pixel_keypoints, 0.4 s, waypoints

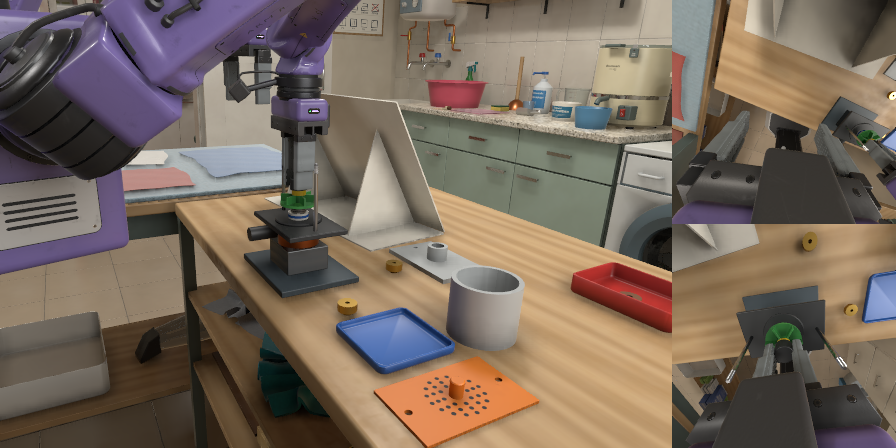R -59 -69 772, -3 95 31, 51 28 -81, 25. L -173 -250 976, -2 95 31, 68 24 -69, 94. Base. Camera 328, 2 -95 -31

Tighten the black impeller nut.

R462312502460425514465438489 L409211501428312501396306501 B500500500
